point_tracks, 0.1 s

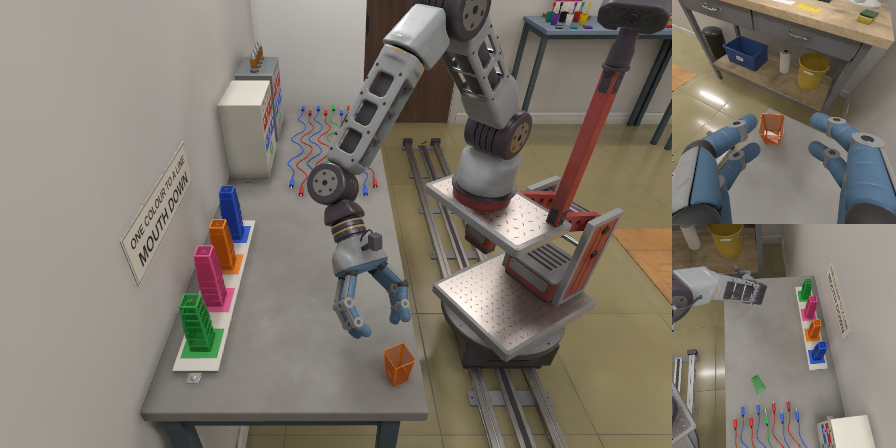R 74 165 713, 31 93 -20, -88 21 -43, 58, tips 19 -37 147, 18 37 147, -18 37 147, -18 -37 147. Base. Camera 680, 0 -79 -61
0: (356.0, 253.6, 0.737)
1: (397.9, 313.8, 0.730)
2: (359.1, 327.9, 0.696)
3: (0.019, -0.037, 0.147)
4: (0.018, 0.037, 0.147)
5: (-0.018, 0.037, 0.147)
6: (-0.018, -0.037, 0.147)
base: (0.000, 0.000, 0.000)

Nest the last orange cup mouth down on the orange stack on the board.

0: (362.2, 262.8, 0.755)
1: (408.5, 319.6, 0.731)
2: (368.6, 334.8, 0.704)
4: (0.018, 0.038, 0.147)
5: (-0.018, 0.038, 0.147)
